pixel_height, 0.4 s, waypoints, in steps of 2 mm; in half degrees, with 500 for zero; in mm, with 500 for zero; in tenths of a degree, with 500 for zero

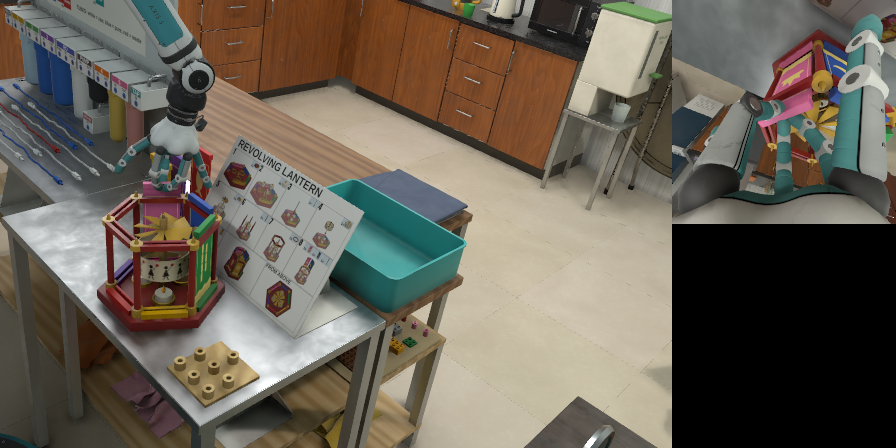R -273 685 1254, -21 98 -6, 25 0 -97, 7, tips 0 -12 146, 99 -32 140, 7 9 145, -7 9 145, -89 -29 145. Base. Camera 1715, 7 50 86, 99 -14 0

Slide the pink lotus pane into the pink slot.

R162187510500500500501t500524482i500499500m493478485r506480487l499500500
